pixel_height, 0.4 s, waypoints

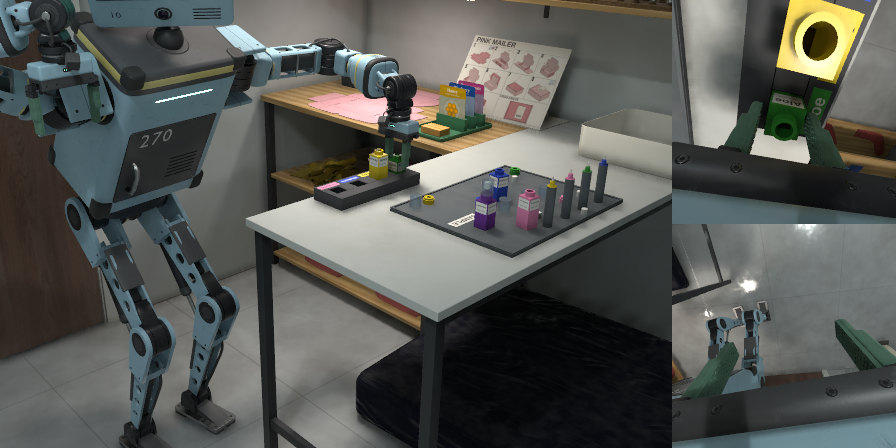R -524 398 1426, 0 100 0, -66 0 -75, 110. L 174 670 2006, 0 100 0, -67 0 74, 49. Base. Camera 736, 0 40 92, 100 0 0

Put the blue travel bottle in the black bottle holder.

R067121338 L392122174500500500504 B500500500
